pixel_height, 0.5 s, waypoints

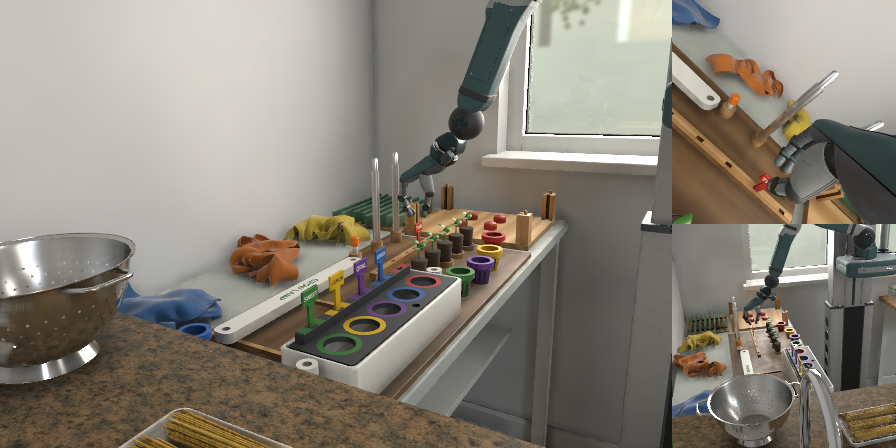R 178 312 1256, 1 100 2, -83 0 55, 17, tips 15 31 124, 21 62 126, 4 63 125. Base. Camera 427, -1 26 97, 100 4 0

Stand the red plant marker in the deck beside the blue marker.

R416210114500500500501t500500500i500500500m500500500 B495500500
